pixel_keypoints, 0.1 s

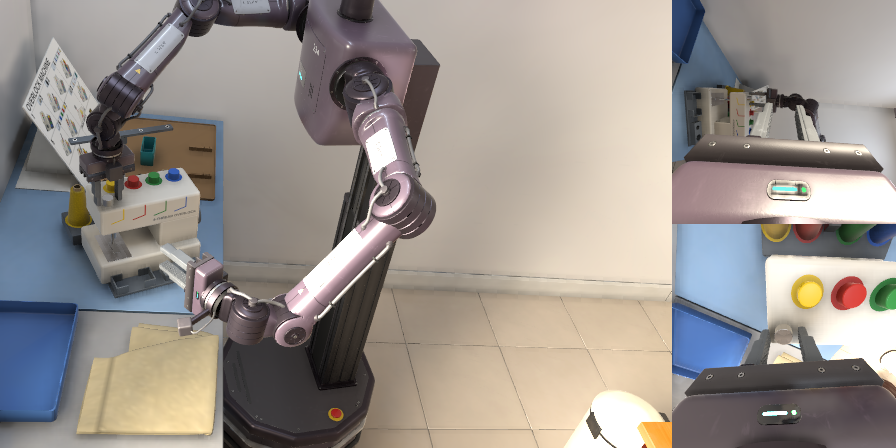R -530 -63 1643, -18 77 61, 76 -28 58, 40. L -312 64 1311, -77 -50 41, 18 -78 -60, 32. Base. Camera 1282, 18 -77 -61

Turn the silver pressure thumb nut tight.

R272396500264468497281451503 L377602501 B500500500
